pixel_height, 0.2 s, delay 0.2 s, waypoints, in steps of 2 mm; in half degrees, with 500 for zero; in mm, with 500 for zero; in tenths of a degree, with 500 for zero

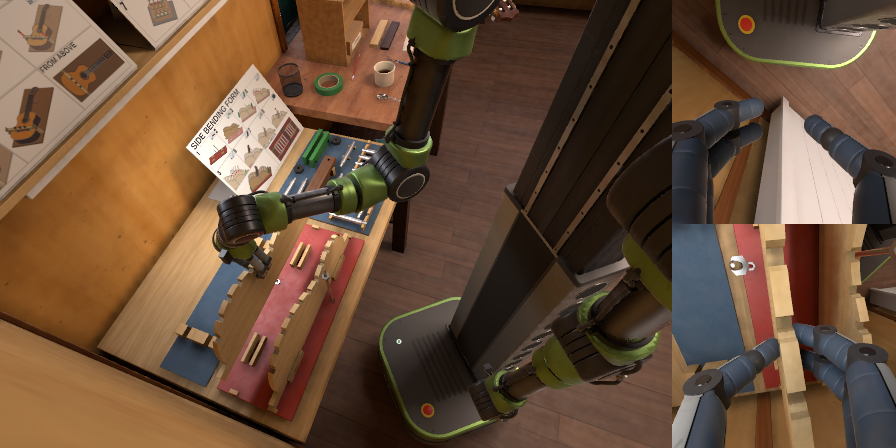R -273 799 425, 12 99 -3, 92 -12 -37, 6, tips 0 -10 144, 12 13 146, -12 13 146. L 313 1185 179, 0 100 0, 95 0 31, 34, tips 0 26 146, 12 -25 147, -12 -25 147. Base. Camera 1846, -8 83 56, 99 10 0

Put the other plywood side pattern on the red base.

R261278495498500501494t500524486i500478489m500479490 L494404330500500500501t500500500i500500500m500500500 B500500501
